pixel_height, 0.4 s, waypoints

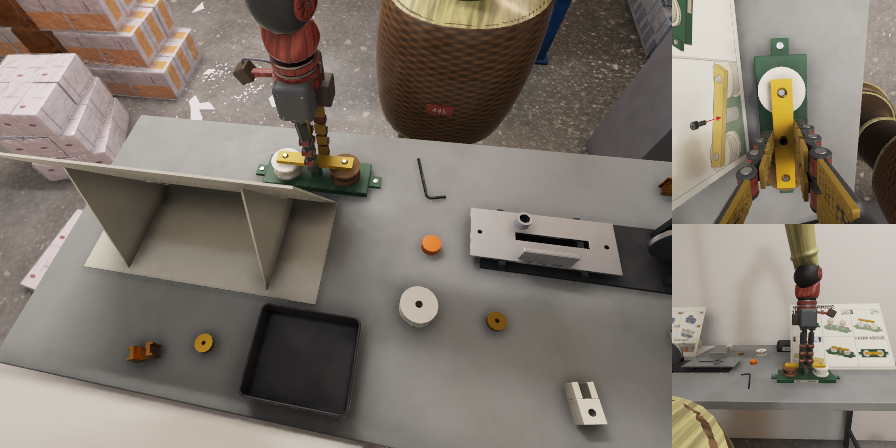R -75 501 429, 1 100 1, 19 -1 98, 24. Camera 567, -6 87 49, 100 7 0

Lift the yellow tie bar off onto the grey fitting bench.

R312145087500500500476
